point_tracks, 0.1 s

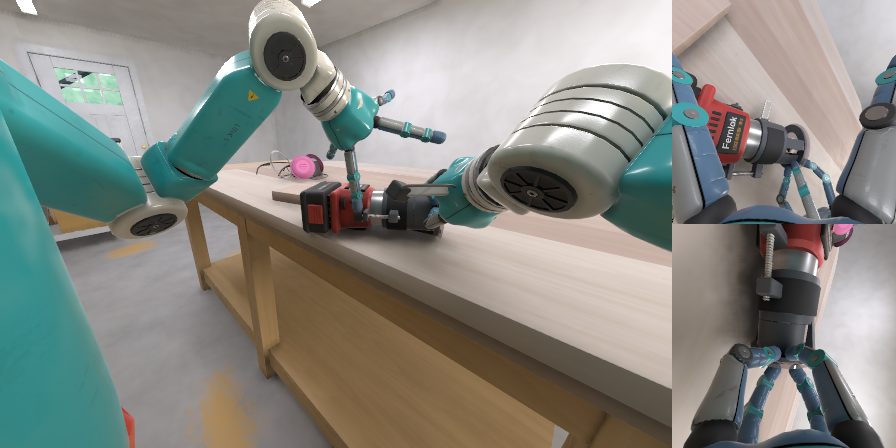R 164 -29 362, 7 9 99, 69 -72 1, 18, tips 0 -14 121, 11 0 124, 0 17 122, -14 0 123. L 76 -118 401, 63 34 70, 29 -94 19, 126, tips 0 105 99, 104 0 100, 0 -104 100, -104 0 100. Camera 1109, 0 -94 -35
0: (485.9, 184.4, 0.243)
1: (433.4, 212.9, 0.362)
2: (450.4, 195.1, 0.362)
3: (0.000, -0.014, 0.121)
4: (0.011, 0.000, 0.124)
5: (0.000, 0.017, 0.122)
6: (-0.014, 0.000, 0.123)
10: (335.8, 105.1, 0.317)
11: (390.5, 117.3, 0.415)
12: (368.4, 193.0, 0.387)
13: (0.000, 0.105, 0.099)
14: (0.104, 0.000, 0.100)
15: (0.000, -0.104, 0.100)
16: (-0.104, 0.000, 0.100)

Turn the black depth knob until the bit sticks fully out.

0: (485.8, 185.9, 0.244)
1: (436.1, 210.8, 0.363)
2: (446.4, 199.9, 0.363)
3: (0.000, 0.008, 0.106)
4: (-0.028, 0.001, 0.087)
5: (0.001, -0.018, 0.094)
6: (0.022, 0.001, 0.091)
10: (336.0, 105.1, 0.318)
11: (390.6, 117.3, 0.416)
12: (368.4, 192.9, 0.388)
14: (0.105, 0.000, 0.099)
15: (0.000, -0.106, 0.098)
16: (-0.105, 0.000, 0.099)
